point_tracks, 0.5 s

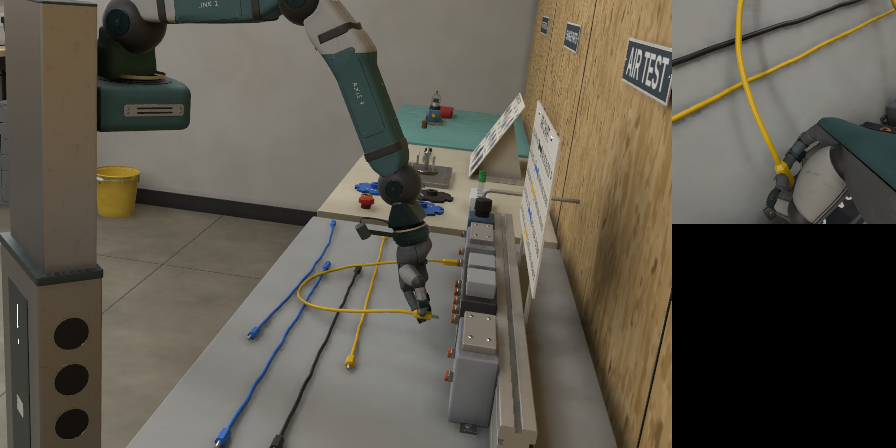R 154 165 1374, 25 85 -46, 6 46 88, 0, tips 18 36 105, 19 59 107, 5 40 64. Base. Camera 582, 9 -96 -28
0: (404.2, 258.3, 1.430)
1: (424.9, 316.9, 1.365)
2: (424.5, 321.0, 1.383)
3: (0.018, 0.036, 0.105)
4: (0.019, 0.059, 0.107)
5: (0.005, 0.040, 0.064)
base: (0.000, 0.000, 0.000)

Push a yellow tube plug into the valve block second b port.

0: (415.6, 259.6, 1.426)
1: (437.5, 318.3, 1.362)
2: (436.8, 322.4, 1.380)
3: (0.020, 0.056, 0.093)
4: (0.022, 0.040, 0.094)
base: (0.000, 0.000, -0.001)
